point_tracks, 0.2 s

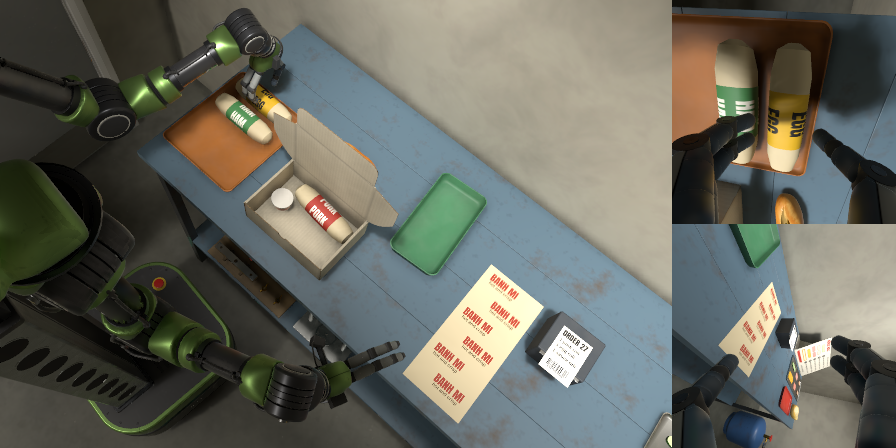R 85 264 1019, 83 -18 53, 39 -49 -78, 100, tips 0 -59 146, 12 58 146, -12 58 146. L -190 -355 1379, -17 48 86, 65 -60 47, 61, tips 0 40 145, 12 -39 147, -12 -39 147. Base. Camera 2071, 8 -39 -92
0: (327.0, 380.6, 0.956)
1: (365.7, 368.2, 1.066)
2: (394.0, 350.7, 0.972)
3: (0.000, -0.059, 0.146)
4: (0.012, 0.058, 0.146)
5: (-0.012, 0.058, 0.146)
10: (265.1, 52.4, 1.276)
11: (273.2, 80.0, 1.398)
12: (251.1, 94.9, 1.360)
13: (0.000, 0.040, 0.145)
14: (0.012, -0.039, 0.147)
15: (-0.012, -0.039, 0.147)
base: (0.000, 0.000, 0.000)

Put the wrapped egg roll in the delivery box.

0: (327.1, 380.5, 0.956)
1: (365.7, 368.2, 1.066)
2: (394.1, 350.5, 0.972)
3: (0.000, -0.060, 0.145)
10: (265.0, 52.6, 1.276)
11: (273.1, 80.2, 1.398)
12: (251.0, 95.1, 1.360)
14: (0.012, -0.038, 0.147)
